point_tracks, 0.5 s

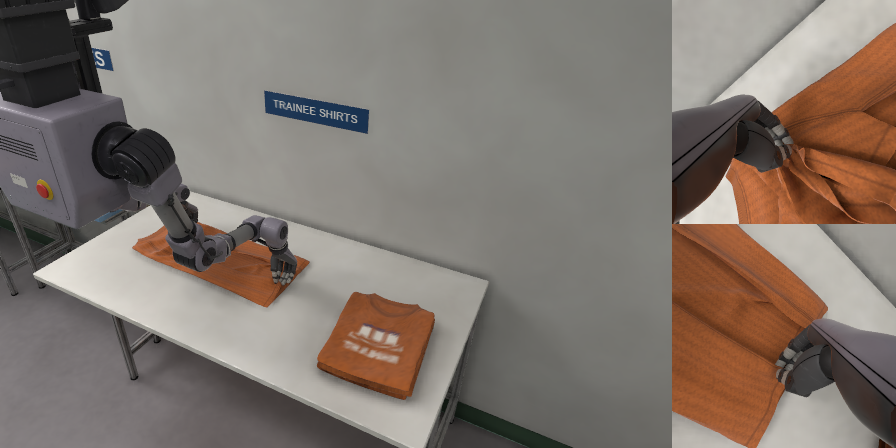R -209 198 1680, -21 96 16, 41 -7 91, 0, tips 15 46 121, 21 58 125, 5 57 124, -11 52 122, -29 53 109. L -594 20 1935, -12 93 35, -44 27 -86, 0, tips 15 -46 121, 21 -57 125, 5 -57 125, -11 -52 121, -29 -53 110. Base. Camera 1900, 2 -85 -53
0: (281.9, 246.7, 1.660)
1: (273.8, 280.0, 1.671)
2: (276.8, 279.0, 1.689)
3: (0.015, 0.046, 0.121)
4: (0.021, 0.058, 0.125)
5: (0.005, 0.057, 0.124)
6: (-0.011, 0.052, 0.122)
7: (-0.029, 0.053, 0.109)
10: (188.2, 199.8, 1.893)
11: (186.0, 228.6, 1.927)
12: (189.5, 227.3, 1.944)
13: (0.015, -0.046, 0.121)
14: (0.021, -0.057, 0.125)
15: (0.005, -0.057, 0.125)
16: (-0.011, -0.052, 0.121)
17: (-0.029, -0.053, 0.110)
base: (0.000, 0.000, 0.000)

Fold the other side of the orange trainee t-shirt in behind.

0: (285.1, 244.1, 1.680)
1: (277.3, 277.0, 1.691)
2: (280.2, 276.0, 1.709)
3: (0.019, 0.066, 0.111)
4: (0.020, 0.041, 0.118)
5: (0.005, 0.050, 0.121)
10: (188.6, 199.6, 1.904)
11: (186.5, 228.3, 1.938)
12: (190.0, 226.9, 1.955)
13: (0.019, -0.067, 0.110)
14: (0.020, -0.040, 0.118)
15: (0.005, -0.050, 0.121)
